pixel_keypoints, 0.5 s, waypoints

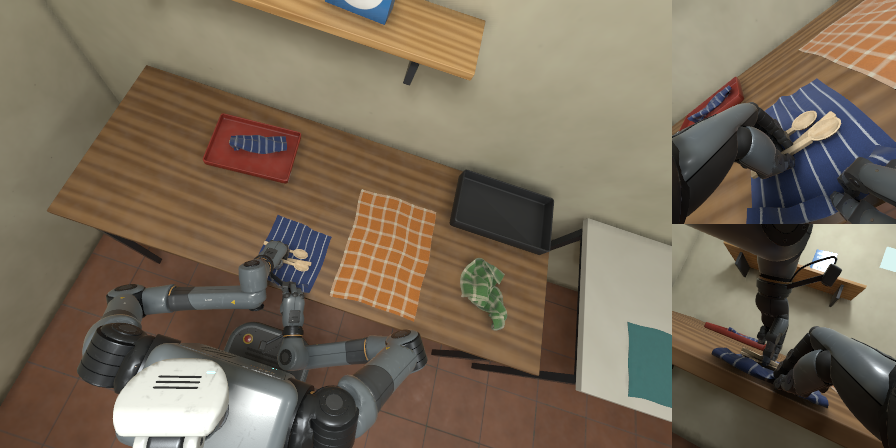R -165 210 1105, -25 -49 83, 26 -86 -43, 0, tips 15 38 125, 24 50 125, 6 50 125, -14 42 56. L -184 122 1130, -2 36 93, -30 89 -35, 7, tips 17 -35 124, 25 -59 125, 6 -59 124, -13 -42 58. Base. Camera 1146, 11 -33 -94

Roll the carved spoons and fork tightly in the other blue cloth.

R454631500t502513496i499494498m500496498r500500500 L440537500443560499448545502t500501500i500499500m500499500r500500500 B500500500
